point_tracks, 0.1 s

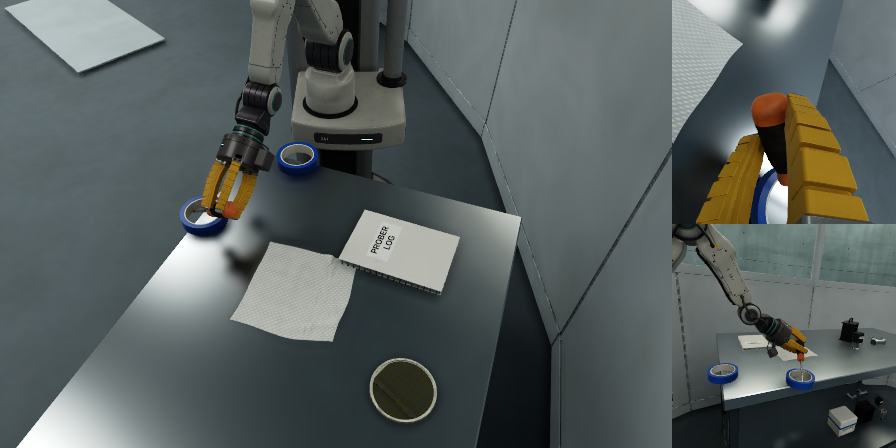R -226 -25 989, -32 94 -14, -71 -33 -62, 38. Camera 1560, -1 -68 -73
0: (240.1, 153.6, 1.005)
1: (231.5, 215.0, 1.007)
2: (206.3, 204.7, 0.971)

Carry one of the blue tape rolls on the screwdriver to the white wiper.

0: (240.3, 157.4, 1.023)
1: (229.3, 216.9, 1.023)
2: (208.7, 208.5, 0.992)
